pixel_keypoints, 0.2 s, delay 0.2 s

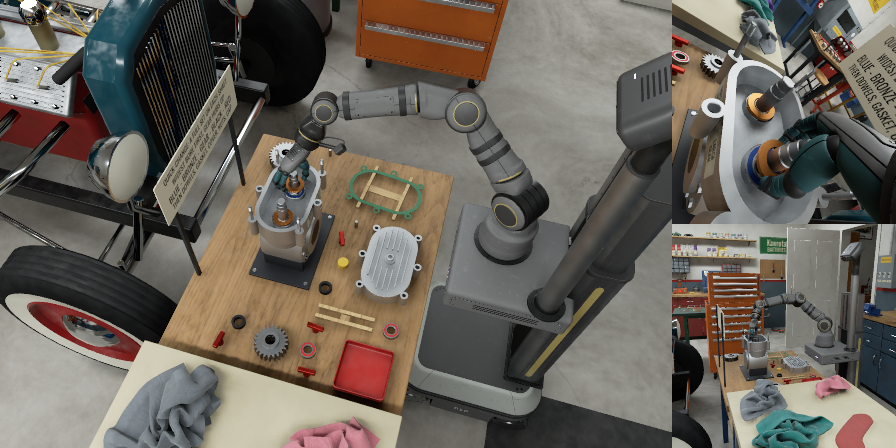R -104 -103 1384, 1 55 83, -83 47 -30, 43, tips 12 12 104, 18 68 105, 3 67 105. Base. Camera 2028, 1 -56 -83

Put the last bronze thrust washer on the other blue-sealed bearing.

R454398511466438509450451512t501514498i500491499m500494499 B500500500
